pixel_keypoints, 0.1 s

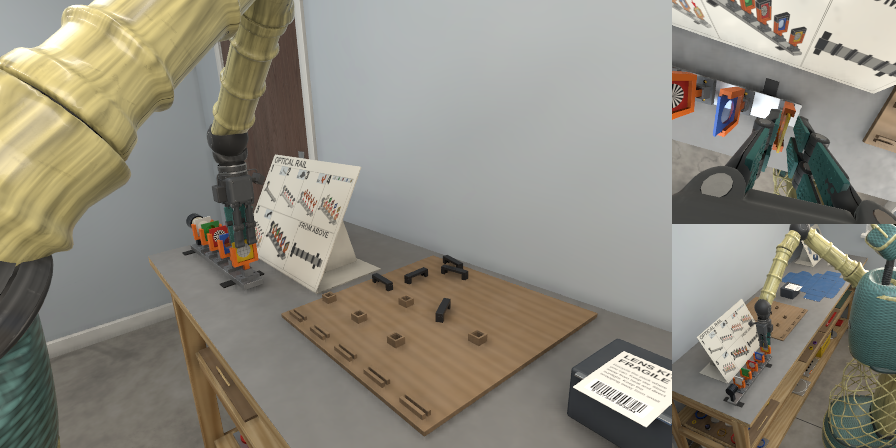R -220 30 979, 7 95 30, 59 20 -78, 20. Base. Camera 1284, -8 -95 -30

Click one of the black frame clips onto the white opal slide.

R400429486402502493412509480 B500500500
